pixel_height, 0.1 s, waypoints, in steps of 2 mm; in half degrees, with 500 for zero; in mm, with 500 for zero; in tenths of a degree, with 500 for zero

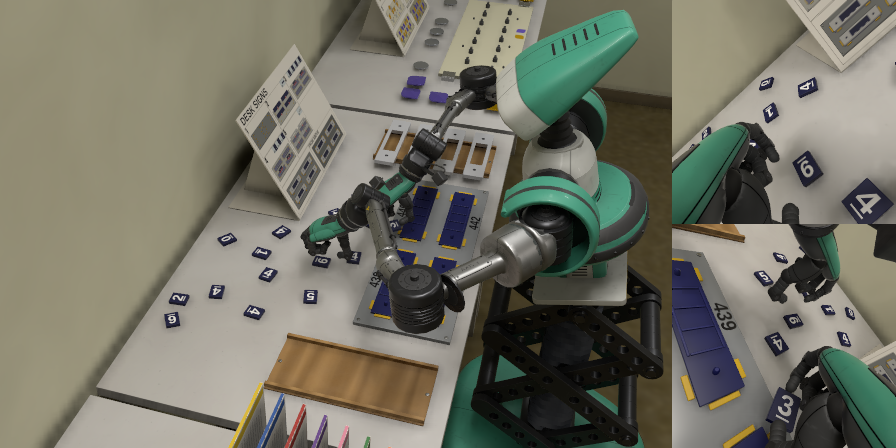R 135 1200 1517, 8 100 -3, -95 6 -31, 20, tips 17 22 107, 17 70 108, 6 45 63, -10 42 56, -22 42 51. L -18 1200 1415, 0 100 -1, 93 0 -35, 30, tips 15 -16 107, 16 -78 107, 6 -44 74, -10 -41 66, -22 -39 59. Base. Camera 2023, 0 62 79, 100 0 0

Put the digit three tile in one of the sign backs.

R393247412498534499485t500508498i501491497m500500501r500500500l500500500 L301270411499493500499t501500500i500501501m500499500r500500500l500500500 B500500500
